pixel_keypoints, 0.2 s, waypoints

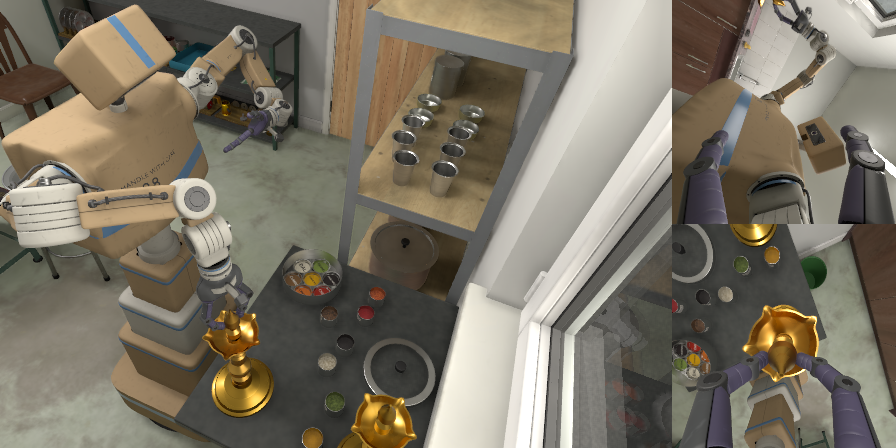R -224 199 909, 1 76 65, -74 44 -51, 27, tips 0 -24 145, 0 20 146. L -280 -263 1244, -40 45 -80, 59 -53 -60, 126, tips 0 75 146, 0 -74 147. Base. Camera 1119, 7 -71 -70

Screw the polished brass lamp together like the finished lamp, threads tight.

R388587494402640489388638515t500507498i500487496 L425346500415337500391387500 B499499500
